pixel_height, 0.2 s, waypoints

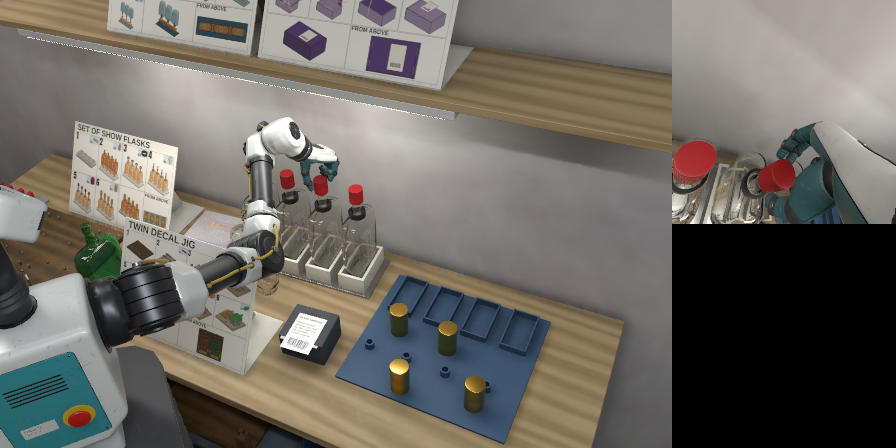R -123 1017 1372, 0 100 0, 72 0 69, 44, tips 15 17 124, 24 76 125, 6 77 125, -10 40 62, -22 39 56. Base. Camera 1328, -5 65 76, 100 8 0

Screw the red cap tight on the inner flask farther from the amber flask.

R319179312500445501499t500501500i500500500m500500500r500500502l500500504 B500500500
